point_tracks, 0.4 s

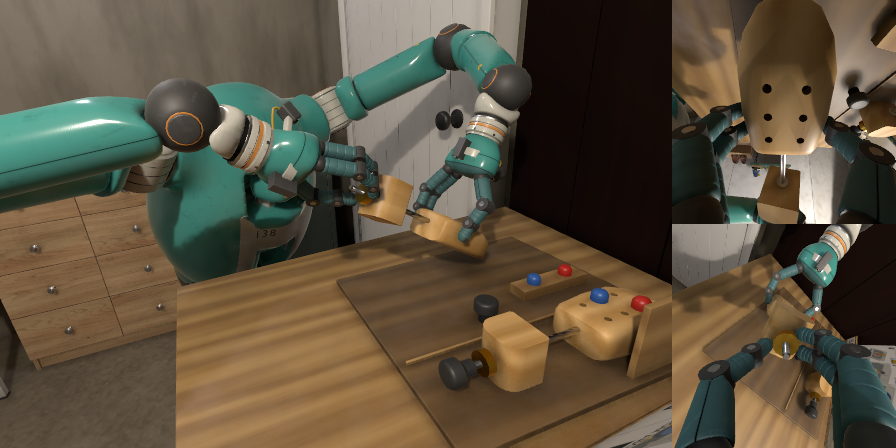R 30 -44 508, 79 28 55, 62 -38 -69, 25, tips 0 -21 146, 12 21 147, -12 21 147. L 174 0 608, -40 91 8, 47 28 -83, 75, tips 0 47 145, 12 -46 146, -12 -43 147. Base. Camera 1160, -8 -93 -37
0: (280.8, 157.3, 0.442)
1: (346.7, 197.4, 0.524)
2: (368.5, 182.8, 0.493)
3: (0.000, -0.021, 0.146)
4: (0.012, 0.021, 0.147)
5: (-0.012, 0.021, 0.147)
10: (474.0, 154.6, 0.599)
11: (464.4, 231.6, 0.568)
12: (422.7, 215.2, 0.648)
13: (0.000, 0.047, 0.145)
14: (0.012, -0.046, 0.146)
15: (-0.012, -0.043, 0.147)
base: (0.000, 0.000, 0.000)

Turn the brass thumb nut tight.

0: (281.0, 157.5, 0.443)
1: (351.3, 192.4, 0.519)
2: (363.5, 187.6, 0.499)
3: (0.000, -0.001, 0.138)
4: (0.012, 0.006, 0.142)
5: (-0.012, 0.004, 0.142)
10: (474.1, 153.9, 0.599)
11: (460.7, 229.3, 0.574)
12: (425.5, 215.6, 0.641)
13: (0.000, 0.002, 0.135)
14: (0.012, -0.012, 0.139)
15: (-0.012, -0.008, 0.139)
